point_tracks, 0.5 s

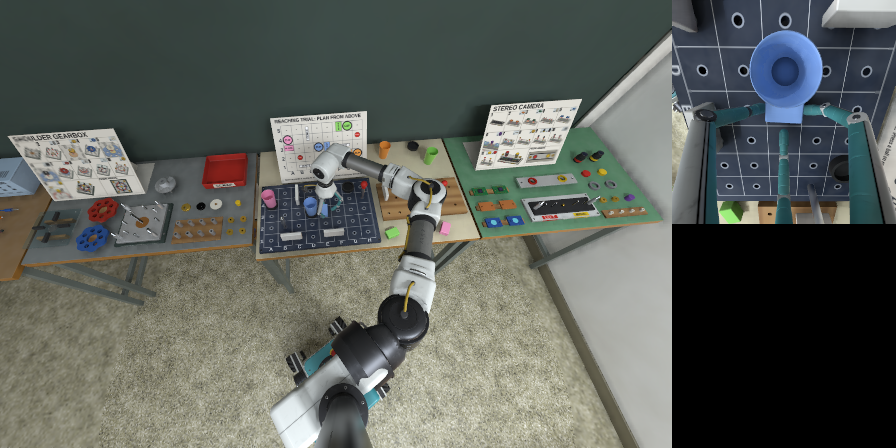R -40 -65 1153, 0 46 89, 40 -81 42, 50, tips 0 -36 199, 29 21 199, -20 11 197. Base. Head -36 62. Camera 1030, 0 -46 -89
0: (325.1, 193.5, 1.047)
1: (322.7, 214.8, 1.138)
2: (329.3, 202.4, 1.168)
3: (0.000, -0.036, 0.199)
4: (0.029, 0.021, 0.199)
5: (-0.020, 0.011, 0.197)
base: (0.000, 0.000, 0.000)
head: (-0.631, 1.084)

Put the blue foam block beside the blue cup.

0: (325.1, 193.6, 1.048)
1: (323.2, 214.2, 1.141)
2: (328.9, 203.3, 1.167)
3: (0.000, -0.030, 0.199)
4: (0.024, 0.011, 0.198)
5: (-0.023, 0.014, 0.198)
head: (-0.628, 1.084)
